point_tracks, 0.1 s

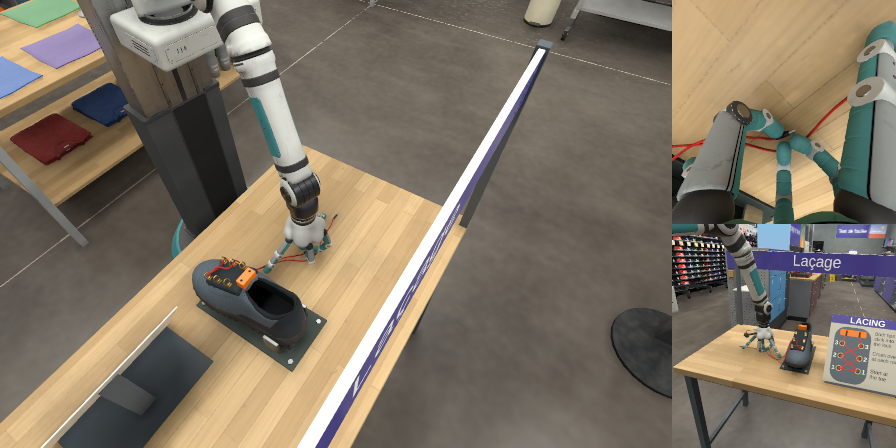R -77 73 1008, 0 61 80, 78 49 -38, 14, tips 0 -15 133, 112 -36 130, 9 12 133, -9 12 133, -113 -37 129. Base. Camera 849, 0 -61 -80
0: (303.4, 223.1, 0.913)
1: (301.5, 246.9, 1.015)
2: (311.1, 253.6, 1.002)
3: (0.000, -0.015, 0.133)
4: (0.112, -0.036, 0.130)
5: (0.009, 0.012, 0.133)
6: (-0.009, 0.012, 0.133)
7: (-0.113, -0.037, 0.129)
base: (0.000, 0.000, 0.000)

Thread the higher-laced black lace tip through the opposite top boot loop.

0: (301.0, 224.8, 0.910)
1: (299.3, 248.6, 1.011)
2: (309.1, 255.4, 0.998)
3: (0.000, -0.014, 0.132)
4: (0.113, -0.037, 0.128)
6: (-0.009, 0.013, 0.133)
